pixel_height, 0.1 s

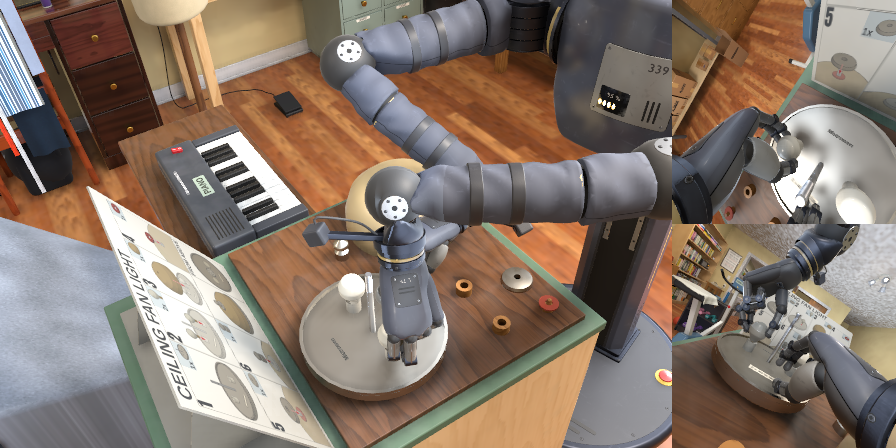R 35 717 618, -48 73 -48, -60 -67 -43, 19, tips 15 30 124, 23 64 125, 6 64 125, -10 40 66, -21 39 60. L 18 687 517, -4 94 33, -14 -33 93, 32, tips 16 -23 124, 24 -72 126, 6 -70 125, -10 -42 56, -22 -41 51. Camera 778, -6 67 74, 100 9 0

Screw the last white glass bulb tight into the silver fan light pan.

R400294052502500500523t497477502i500500501m500500501r500500500l500500500 L392333089500543500485t501477493i499516496m500511496r500500500l500500500
